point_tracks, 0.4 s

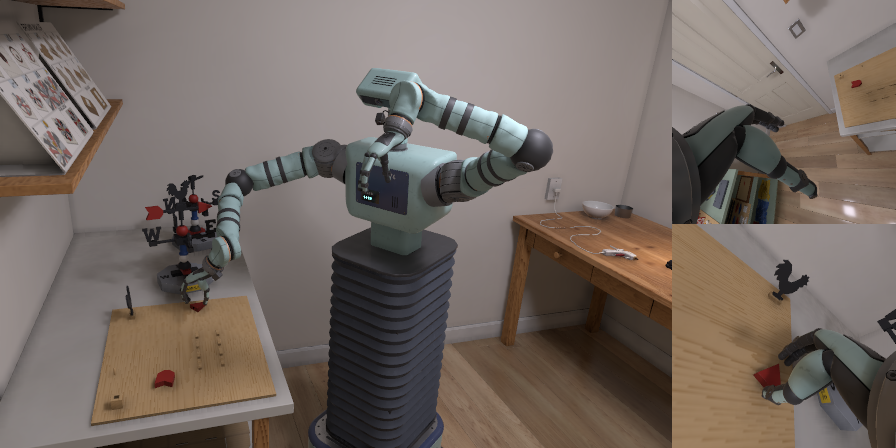R -421 231 1567, -4 94 34, -99 -9 14, 42, tips 12 12 104, 18 67 105, 4 67 105. L 88 -91 1153, -4 94 35, 63 -25 74, 81, tips 13 10 103, 18 -89 104, 3 -90 105. Base. Camera 807, 4 -94 -34
0: (193.0, 263.3, 1.526)
1: (204.9, 300.8, 1.562)
2: (185.3, 298.5, 1.571)
3: (0.012, 0.012, 0.104)
4: (0.018, 0.067, 0.105)
5: (0.004, 0.067, 0.105)
10: (378.1, 127.7, 1.112)
11: (387.1, 177.7, 1.190)
12: (361.2, 186.4, 1.116)
13: (0.013, 0.010, 0.103)
14: (0.018, -0.089, 0.104)
15: (0.003, -0.090, 0.105)
base: (0.000, 0.000, 0.000)

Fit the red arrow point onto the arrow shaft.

0: (193.0, 268.3, 1.531)
1: (205.3, 305.6, 1.567)
2: (184.9, 303.2, 1.576)
3: (0.012, 0.010, 0.104)
4: (0.018, 0.068, 0.105)
5: (0.004, 0.068, 0.105)
10: (378.0, 127.7, 1.112)
11: (387.0, 177.7, 1.190)
12: (361.1, 186.4, 1.116)
